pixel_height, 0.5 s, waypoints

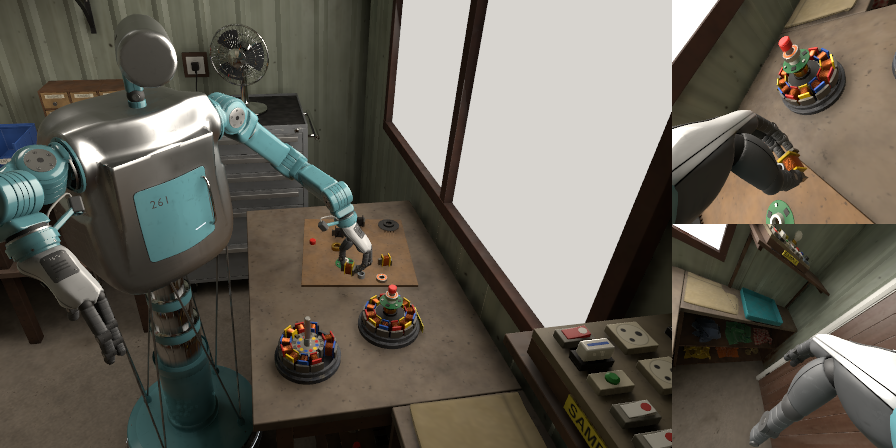R -344 523 513, 0 100 0, 79 0 -62, 96, tips 15 -12 123, 21 106 124, 4 106 125. L 64 870 1141, -24 97 8, -93 -25 27, 29, tips 15 -25 124, 24 -69 125, 6 -69 125. Base. Camera 960, 1 54 84, 100 -2 0

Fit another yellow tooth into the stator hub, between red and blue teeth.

R092331437500500500500 L337301111498525500486t501486496i499508498m500507498 B500500500
